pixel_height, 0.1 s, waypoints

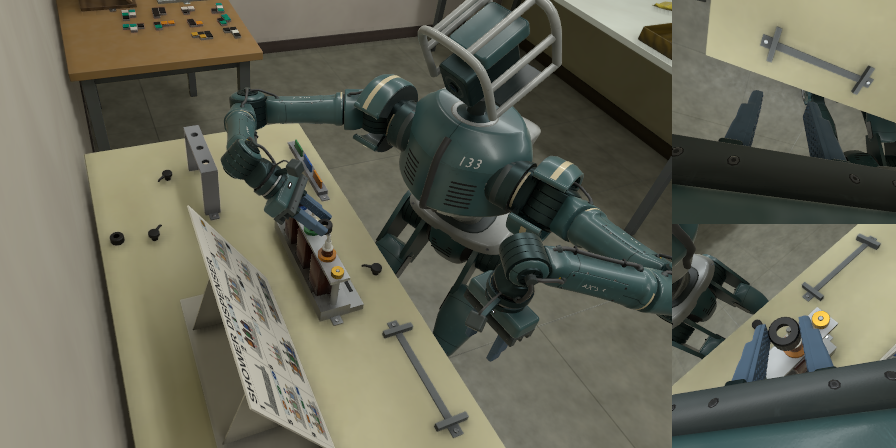R 44 776 806, 79 59 -15, -19 0 -98, 32. L 321 765 531, 0 100 0, -51 0 86, 44. Base. Camera 995, 6 69 72, 100 -9 0

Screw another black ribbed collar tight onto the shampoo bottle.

R326229204500501500468 L482340231500501500500 B499500500
